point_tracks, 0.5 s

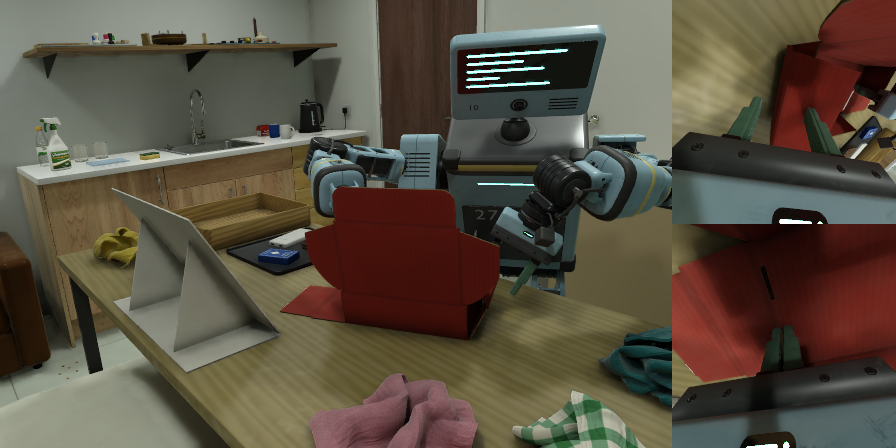R 46 168 1099, 5 96 28, 89 8 -44, 2. L 301 100 971, -37 83 42, -83 -50 24, 56. Base. Camera 475, -6 -96 -27
0: (354.4, 248.9, 1.065)
1: (352.0, 302.4, 1.104)
2: (361.8, 304.0, 1.094)
10: (532.7, 223.3, 0.921)
11: (479.6, 266.5, 0.980)
12: (517.1, 288.0, 0.962)
base: (0.000, 0.000, 0.000)

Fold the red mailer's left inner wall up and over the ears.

0: (355.3, 252.6, 1.067)
1: (353.5, 306.0, 1.105)
2: (362.2, 307.4, 1.096)
10: (513.3, 223.1, 0.932)
11: (459.9, 265.0, 0.994)
12: (503.8, 289.1, 0.972)
